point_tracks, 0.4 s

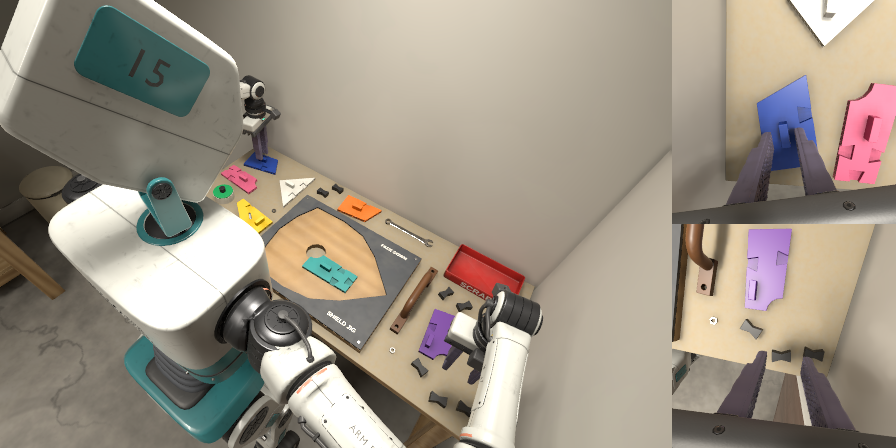R 261 307 734, -5 65 76, 86 42 -30, 44. L -275 -263 1297, -5 64 76, -38 70 -61, 28. Base. Camera 882, 5 -64 -76
0: (480.1, 347.5, 0.643)
1: (444.6, 360.8, 0.744)
2: (474.0, 377.3, 0.725)
10: (257.1, 124.5, 1.205)
11: (257.7, 156.0, 1.282)
12: (264.3, 148.5, 1.312)
base: (0.000, 0.000, 0.000)

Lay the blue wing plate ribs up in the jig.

0: (480.1, 347.5, 0.643)
1: (444.6, 360.7, 0.744)
2: (474.0, 377.2, 0.725)
10: (257.7, 130.3, 1.223)
11: (258.4, 161.0, 1.300)
12: (264.8, 153.6, 1.329)
